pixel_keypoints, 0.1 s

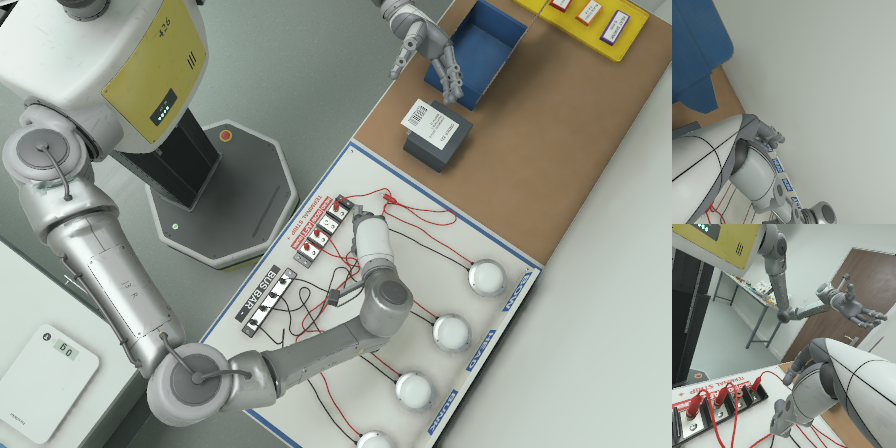R 41 14 993, -15 -8 99, 2 -100 -8, 12, tips 16 31 123, 18 71 124, 7 47 80, -11 44 71. L 160 -251 835, -13 95 -29, -92 -23 -32, 104, tips 9 10 133, 25 -112 135, 6 -113 135, -11 -113 131. Base. Camera 1093, 2 -20 -98

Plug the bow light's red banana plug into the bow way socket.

R552497513531504509534478510t500500500i500500500m500500500r500500500 L594204500558270500618303500 B500500500
